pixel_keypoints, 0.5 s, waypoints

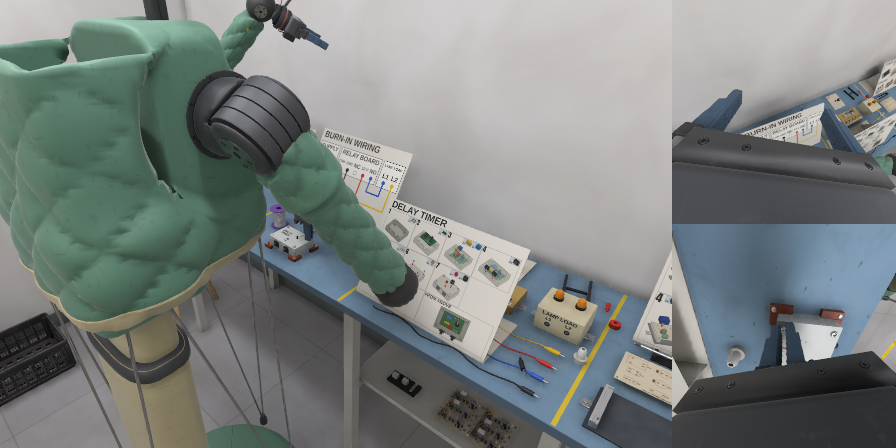R -94 41 1534, 1 87 50, -40 46 -79, 7. L -51 -586 1422, 83 31 46, 23 55 -80, 110. Base. Camera 840, -1 -87 -49

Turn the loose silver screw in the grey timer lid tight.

R471471500475513502469521496 L450197500488233500479220500 B500500500
